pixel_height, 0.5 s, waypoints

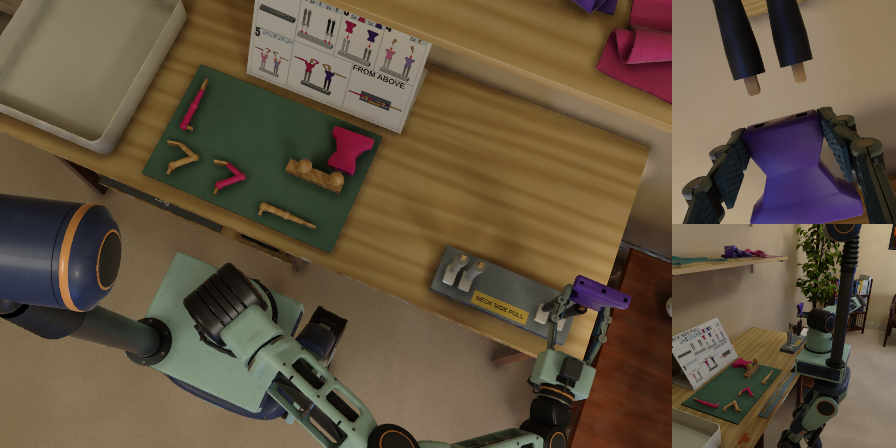R 491 1263 191, 40 8 91, -91 0 41, 65. Base. Camera 1481, 0 96 27, 100 0 0

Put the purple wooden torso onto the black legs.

R586304216501501500490 B500500500
